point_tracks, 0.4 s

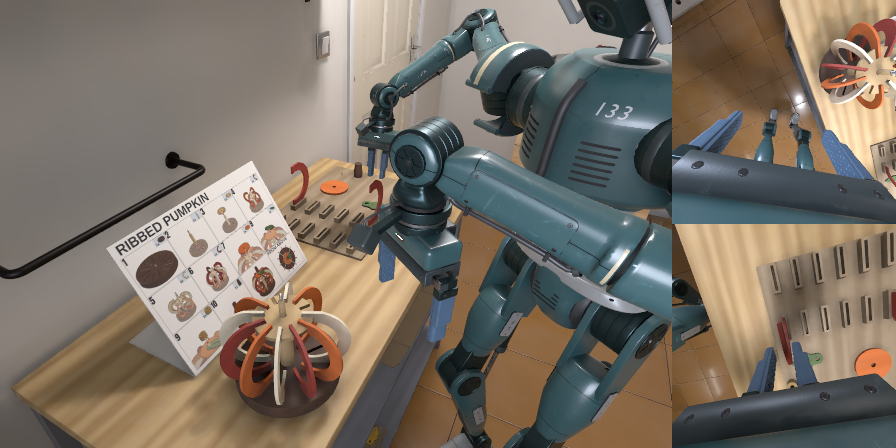R 113 -143 1213, -6 91 42, -88 -24 40, 24. L 96 99 569, 1 84 54, -41 -49 77, 110. Base. Camera 719, -1 -84 -54
0: (379.9, 129.0, 1.163)
1: (382.8, 173.5, 1.204)
2: (368.4, 170.4, 1.222)
10: (417.4, 221.3, 0.504)
11: (384.1, 269.9, 0.619)
12: (438.1, 332.7, 0.519)
base: (0.000, 0.000, 0.000)

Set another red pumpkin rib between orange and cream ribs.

0: (379.4, 142.2, 1.181)
1: (382.1, 185.4, 1.224)
2: (368.0, 182.2, 1.241)
10: (417.1, 221.4, 0.504)
11: (383.9, 269.9, 0.619)
12: (437.8, 332.6, 0.519)
